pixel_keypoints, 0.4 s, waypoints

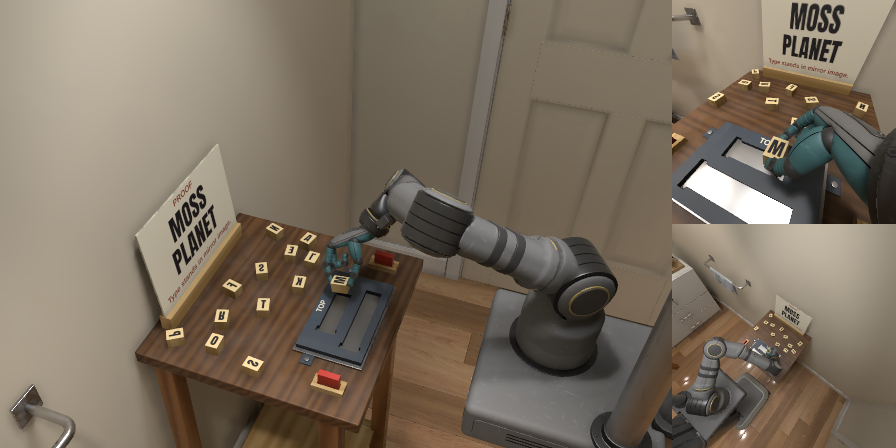R 8 109 1329, -11 99 3, -93 -11 35, 16, tips 13 19 104, 13 58 105, 5 38 53. Base. Camera 1021, 1 -75 -66

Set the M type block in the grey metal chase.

R510502511509592513499590509t501517496i502484496m500500500 B500500500
